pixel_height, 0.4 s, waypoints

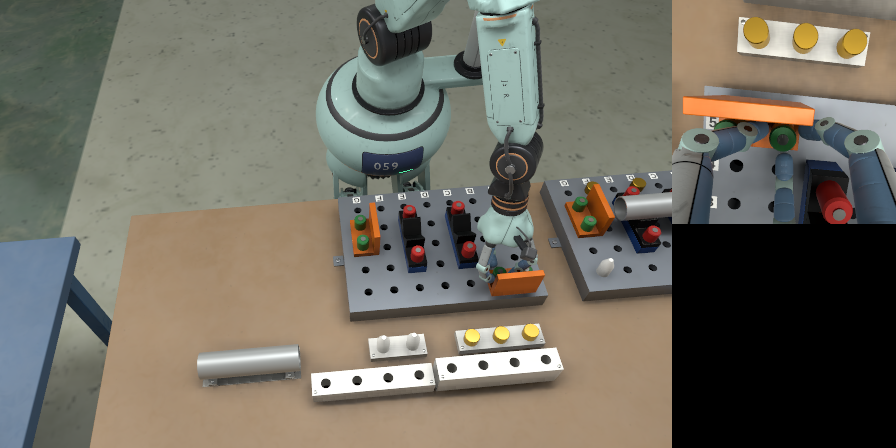R 283 887 530, 4 96 -28, -94 13 31, 33, tips 0 -25 146, 20 12 146, -21 12 146. Base. Camera 961, -2 81 59, 100 3 0

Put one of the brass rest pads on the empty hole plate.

R508241163500500500502t500499501i502501501m499500500 B500500500
